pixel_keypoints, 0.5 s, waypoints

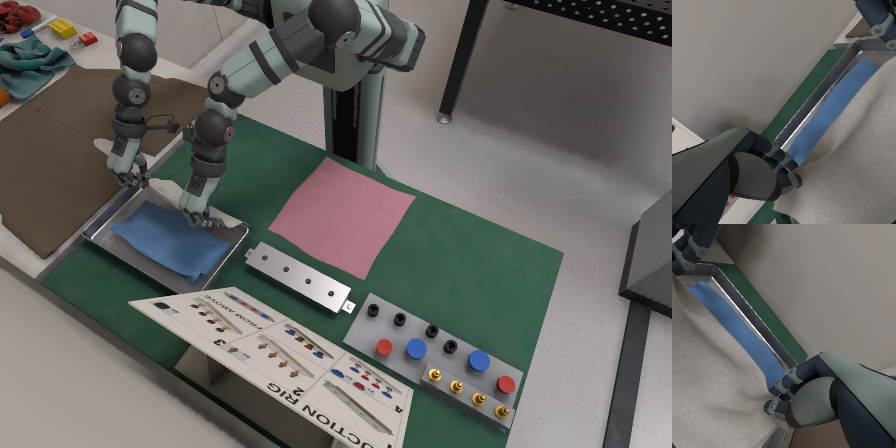R -436 -94 888, 2 51 86, -50 75 -44, 1, tips 13 31 105, 18 44 105, 3 44 106, -10 38 102. L -280 -17 836, 1 53 85, 49 -74 45, 1, tips 12 -33 105, 18 -47 105, 3 -46 105, -10 -42 102. Base. Camera 802, -1 -52 -85

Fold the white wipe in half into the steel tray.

R272413506301460504297467507t500503499i500498499m500499499r499501500 L341466508362511505357519508t500498499i500502500m500501499r500500500 B500500500
